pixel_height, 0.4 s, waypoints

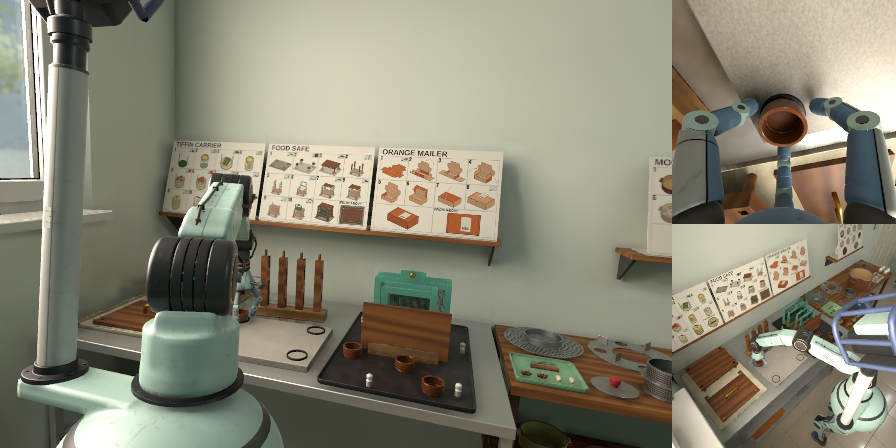R -292 491 1279, 0 100 0, -87 1 -49, 67, tips 0 -42 147, 36 20 147, -36 21 147. Base. Camera 533, 1 14 99, 100 -5 0

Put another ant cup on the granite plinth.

R246302087500505500507t500497500i503502500m497502500
